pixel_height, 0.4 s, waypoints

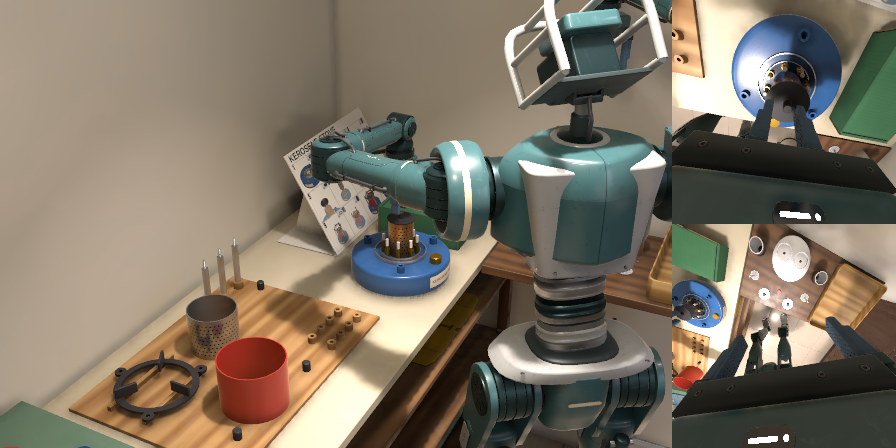R 594 584 1891, 0 100 0, 99 0 12, 110. L 128 909 1841, -1 100 0, 49 1 87, 30. Base. Camera 1101, -1 46 89, 100 3 0

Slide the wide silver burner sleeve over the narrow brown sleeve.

R597065517 L349223188500500500500 B500500500
